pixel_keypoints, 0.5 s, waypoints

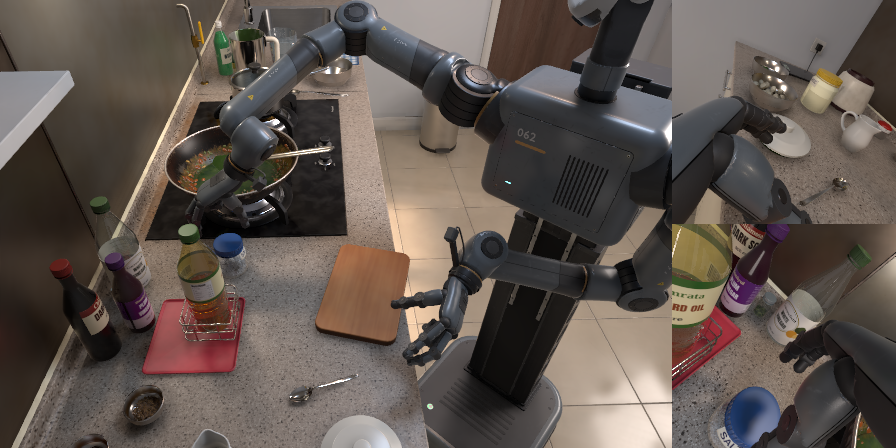R -256 4 1061, 2 74 67, -98 14 -13, 86, tips 17 -5 123, 28 98 124, 6 98 125, -13 40 67. L 127 195 884, -87 43 22, -13 -65 75, 96, tips 17 13 122, 29 -106 123, 6 -107 125, -13 -40 67. Camera 835, -1 -75 -66

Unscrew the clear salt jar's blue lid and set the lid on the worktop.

R379469543413524540364534539t500501500i500500500m500500500r500500500 L627617500t500500500m500500500r500500500
